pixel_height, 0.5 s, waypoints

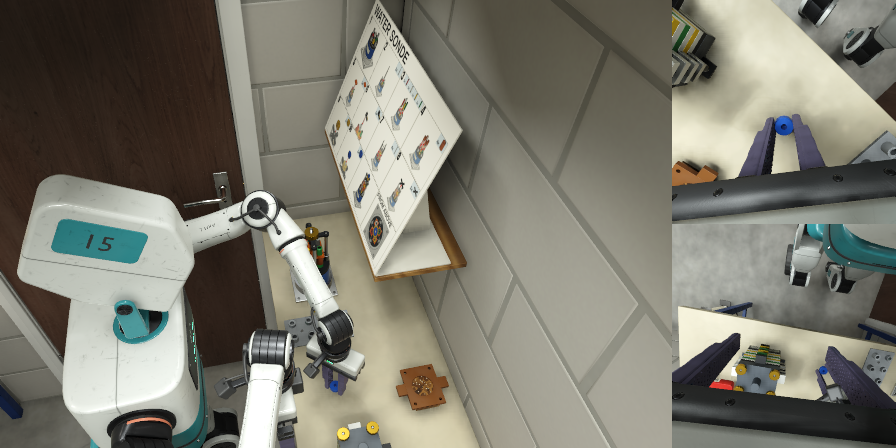R -98 992 436, 0 100 0, -25 0 97, 128. L 5 1216 623, 0 100 0, -87 0 49, 25. Base. Camera 1254, 0 72 70, 100 -1 0

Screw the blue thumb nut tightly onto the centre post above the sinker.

R281419262 L328341110500424501475
